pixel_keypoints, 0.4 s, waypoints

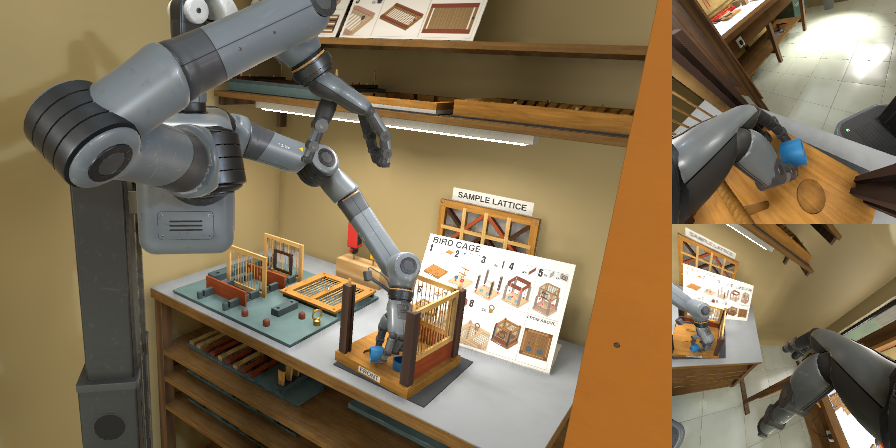R 13 -110 881, -6 96 29, 98 -1 22, 96, tips 17 -13 122, 29 106 123, 6 107 125, -18 107 121. L 115 321 1358, -34 85 40, -23 -48 84, 18, tips 16 -23 123, 26 -71 125, 6 -45 63, -14 -43 56. Camera 1588, 6 -96 -29

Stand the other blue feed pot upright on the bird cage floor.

R512284500472397500541399500t500500500i500500500m500500500r500500500 L564633500544685493547695503t507468488i497533487m500500500r500500500
